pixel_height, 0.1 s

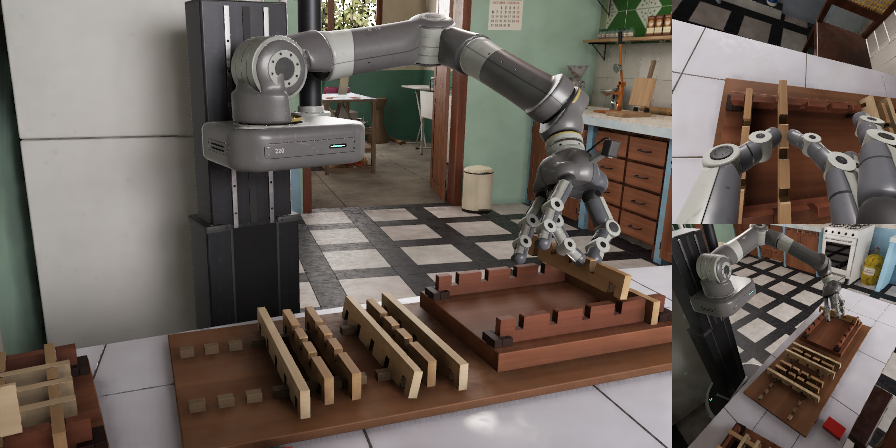R 383 290 908, 0 77 -64, -95 -20 -25, 5, tips 0 -15 175, 30 98 176, 0 13 177, -30 98 175. Base. Camera 415, 0 26 97, 100 0 0

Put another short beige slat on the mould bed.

R583255121500500499495t500528485m500459474 B500500500
